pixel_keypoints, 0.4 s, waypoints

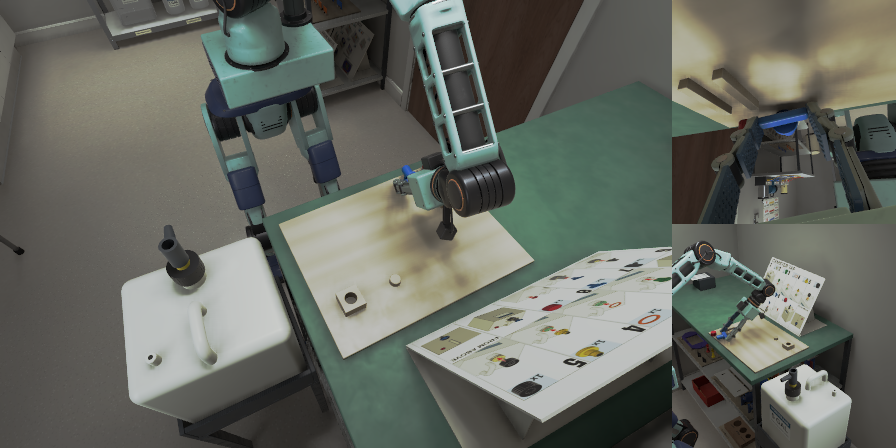R 166 -93 747, -9 -16 98, -94 35 -3, 55. Base. Camera 597, -3 -58 -81

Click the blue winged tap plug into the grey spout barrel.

R597434493592422493564438495 B500500500
